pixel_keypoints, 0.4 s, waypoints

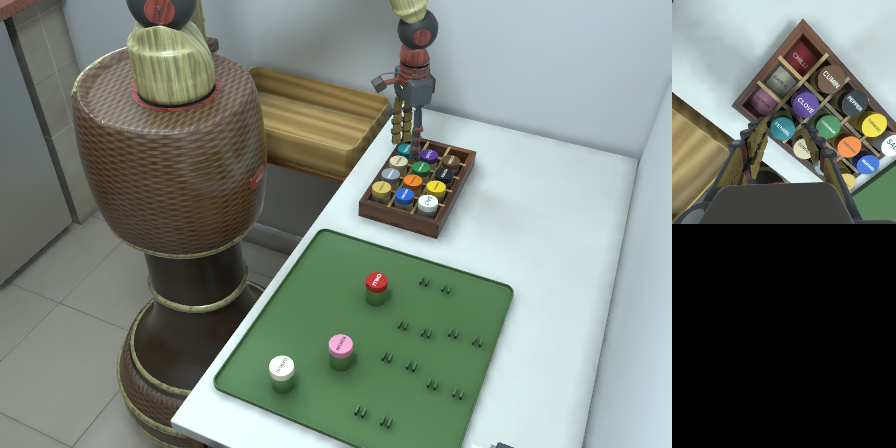R 165 -187 1532, 0 75 66, 35 62 -70, 56. Camera 1702, 0 -75 -66

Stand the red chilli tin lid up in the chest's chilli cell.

R570324449559380452573409451
